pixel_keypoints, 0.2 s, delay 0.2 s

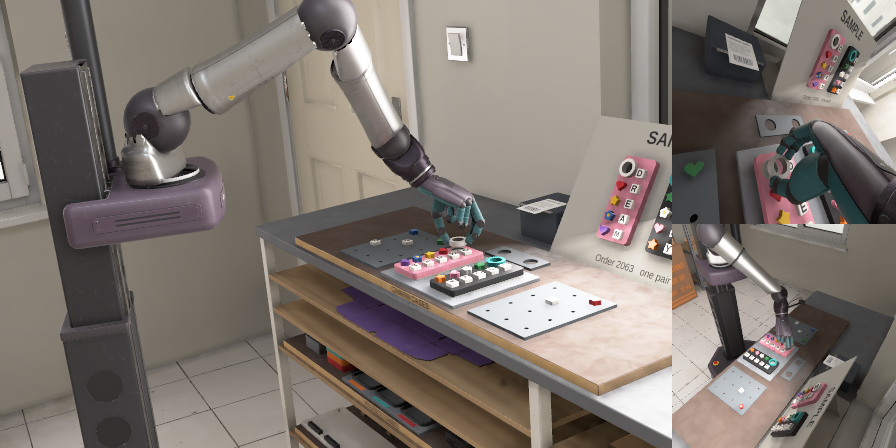R 241 25 1805, 11 95 29, 97 -4 -25, 30, tips 15 25 125, 23 70 125, 7 70 125, -10 42 56, -22 42 51. Base. Camera 639, -10 -95 -29

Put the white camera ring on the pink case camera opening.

R615435502610522501628521503t500508499i500498500m500495498r500500500l501500500 B500500500
